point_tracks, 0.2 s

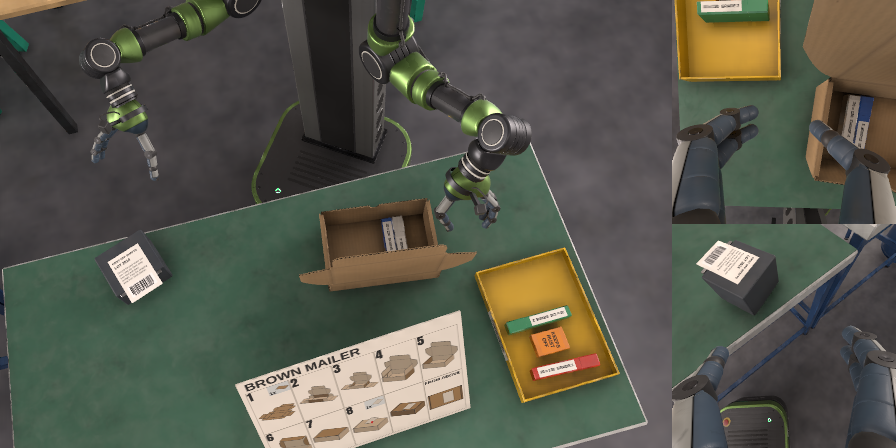R -470 -134 1446, -20 84 50, -94 -31 16, 126, tips 0 -72 146, 12 71 147, -12 71 147. L 275 -5 1356, 15 65 74, -98 19 3, 56, tips 0 37 145, 12 -36 146, -12 -36 146. Base. Camera 2210, -4 -37 -93
0: (127.0, 113.7, 1.386)
1: (154.0, 173.2, 1.434)
2: (96.6, 153.7, 1.458)
3: (0.000, -0.072, 0.146)
4: (0.012, 0.071, 0.147)
5: (-0.012, 0.071, 0.147)
10: (466.0, 180.7, 1.267)
11: (448.3, 224.4, 1.357)
12: (484.0, 217.3, 1.355)
13: (0.000, 0.037, 0.145)
14: (0.012, -0.036, 0.146)
15: (-0.012, -0.036, 0.146)
base: (0.000, 0.000, 0.000)

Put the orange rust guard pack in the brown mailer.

0: (127.0, 113.8, 1.386)
1: (154.1, 173.4, 1.434)
2: (96.5, 153.8, 1.458)
3: (0.000, -0.073, 0.146)
4: (0.012, 0.070, 0.147)
10: (498.6, 189.9, 1.264)
11: (482.3, 236.3, 1.349)
12: (518.0, 227.6, 1.346)
